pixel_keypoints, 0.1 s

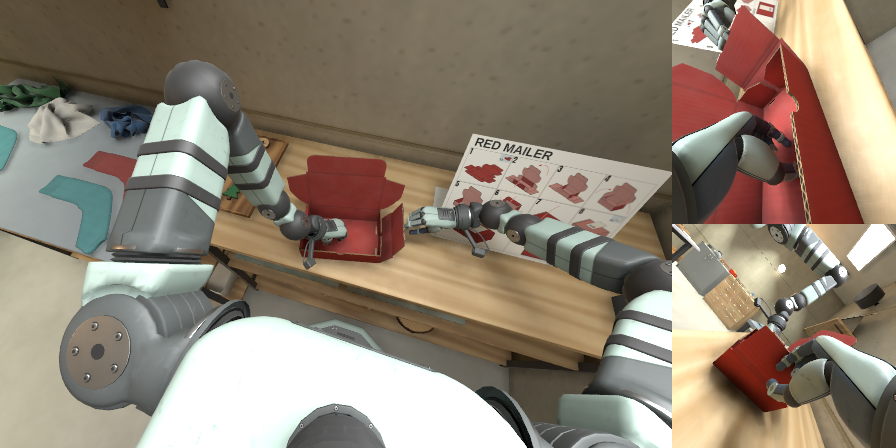R 195 17 657, -59 34 73, -81 -33 -49, 7, tips 14 27 102, 14 56 106, 5 37 60, -8 34 54. L -4 49 730, -4 38 92, -93 32 -17, 14, tips 12 -20 104, 13 -56 105, 6 -36 62, -8 -34 55. Base. Head 18 62. Camera 1462, 0 -47 -88

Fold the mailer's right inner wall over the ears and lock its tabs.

R603480494568509503555499482t499478503i499520499m500500502r500500502 L498504514490529511503522513t503502501i500502500m500501500r500500500 B500500500
